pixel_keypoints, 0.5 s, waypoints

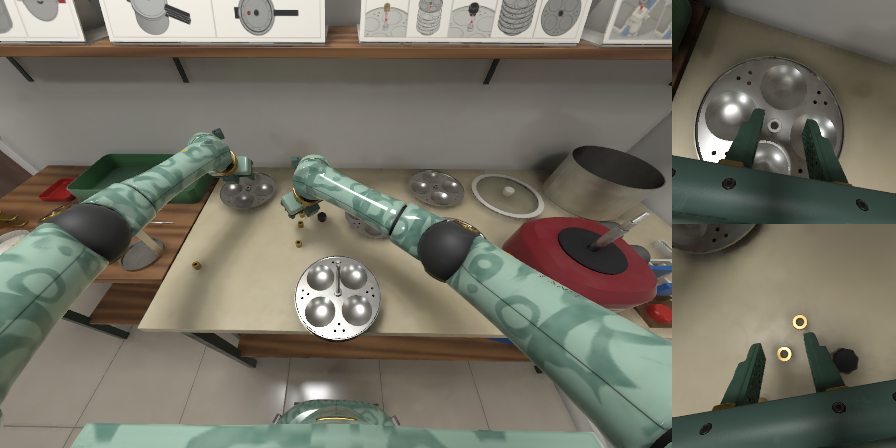R -107 -39 656, -29 28 92, 79 -47 39, 40. L -303 -156 740, -2 7 100, 100 -4 2, 39. Base. Camera 541, 0 -64 -77

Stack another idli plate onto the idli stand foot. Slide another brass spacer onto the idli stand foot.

R470454500 L392409506417427505399428504 B500500500
